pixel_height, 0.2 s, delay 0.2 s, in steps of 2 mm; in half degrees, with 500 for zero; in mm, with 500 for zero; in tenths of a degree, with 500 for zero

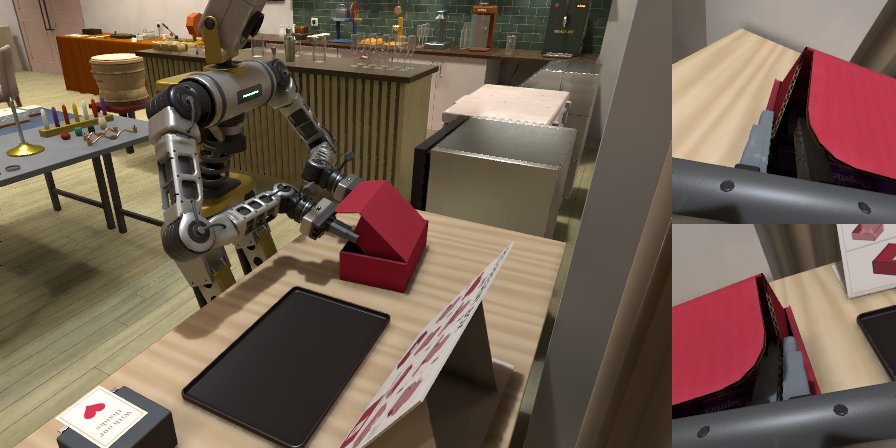R 46 545 1026, 87 30 -40, -44 8 -90, 2. L 124 547 1226, 89 32 -32, -32 -8 -95, 22. Base. Camera 1445, 0 45 89, 100 0 0

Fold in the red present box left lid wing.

R354235450499500500498 L366201446501503502499
